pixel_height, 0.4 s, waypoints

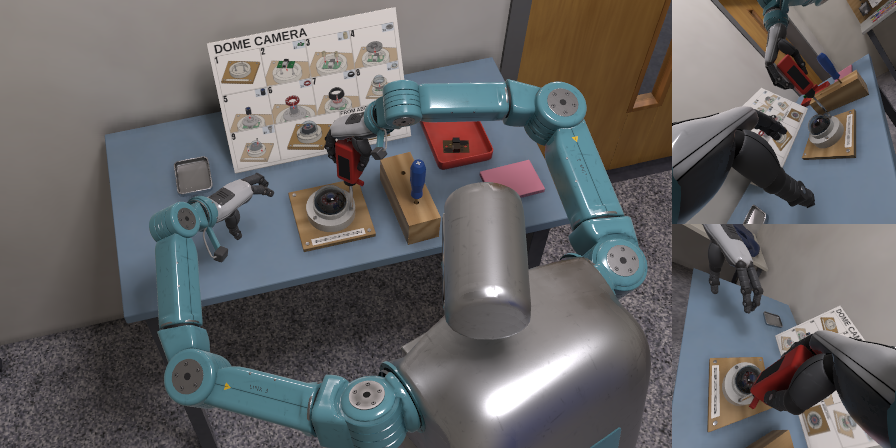R -20 1285 1090, 0 100 -2, -85 1 52, 36, tips 17 21 124, 23 72 125, 6 72 125. L -217 1335 1003, 22 93 31, -55 38 -75, 90, tips 15 6 124, 24 -99 126, 7 -99 125. Base. Camera 1487, -3 81 59, 100 4 0

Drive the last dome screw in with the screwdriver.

R349163190500500500484t502529491i499486497m500487495 L251211152500500500499t500500500i500500500m500500500 B500500500
